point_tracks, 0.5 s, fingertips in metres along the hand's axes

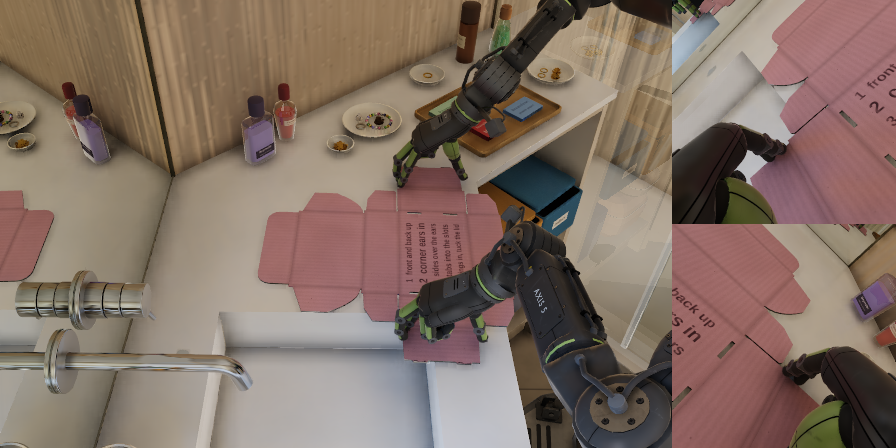R 180 -88 1332, 5 72 69, -100 6 0, 96, tips 15 -13 123, 24 106 124, 6 106 125, -10 40 66, -21 39 59. L 160 163 1064, 5 74 67, 99 7 -14, 96, tips 15 12 123, 24 -103 125, 6 -105 126, -10 -40 66, -21 -39 60. Base. Camera 1715, 0 -73 -68
0: (433.6, 123.9, 1.250)
1: (461.2, 174.1, 1.332)
2: (399.8, 178.0, 1.332)
3 thumb: (0.015, -0.013, 0.123)
4 index: (0.024, 0.106, 0.124)
5 middle: (0.006, 0.106, 0.125)
6 ring: (-0.010, 0.040, 0.066)
7 little: (-0.021, 0.039, 0.059)
10: (446.3, 276.3, 0.984)
11: (480.7, 334.7, 1.056)
12: (403.0, 327.7, 1.073)
13 thumb: (0.015, 0.012, 0.123)
14 index: (0.024, -0.103, 0.125)
15 middle: (0.006, -0.105, 0.126)
16 ring: (-0.010, -0.040, 0.066)
17 little: (-0.021, -0.039, 0.060)
base: (0.000, 0.000, 0.000)

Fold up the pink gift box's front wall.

0: (424.7, 121.2, 1.205)
1: (450.7, 168.1, 1.299)
2: (391.9, 182.7, 1.276)
3 thumb: (0.015, -0.010, 0.124)
4 index: (0.024, 0.104, 0.125)
5 middle: (0.007, 0.103, 0.125)
10: (468.6, 250.2, 0.979)
11: (492.5, 312.2, 1.056)
12: (416.5, 299.5, 1.067)
13 thumb: (0.015, 0.008, 0.125)
14 index: (0.024, -0.103, 0.126)
15 middle: (0.006, -0.103, 0.126)
16 ring: (-0.010, -0.041, 0.066)
